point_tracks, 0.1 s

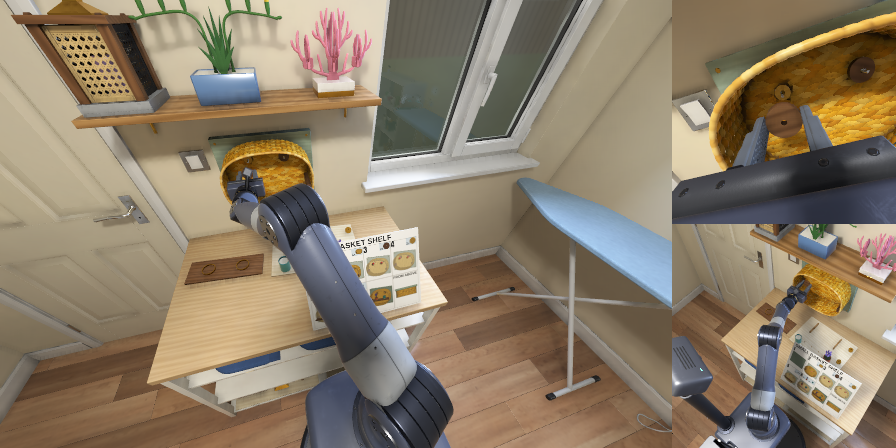R -320 -180 813, -25 -66 71, 97 -17 18, 41. Base. Head -14 43. Camera 810, 0 -73 -68
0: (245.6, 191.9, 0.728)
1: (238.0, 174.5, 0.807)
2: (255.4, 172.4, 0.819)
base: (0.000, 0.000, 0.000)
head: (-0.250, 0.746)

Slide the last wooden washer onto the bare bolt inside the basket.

0: (245.5, 189.3, 0.737)
1: (239.4, 172.2, 0.818)
2: (253.9, 170.4, 0.827)
head: (-0.252, 0.746)
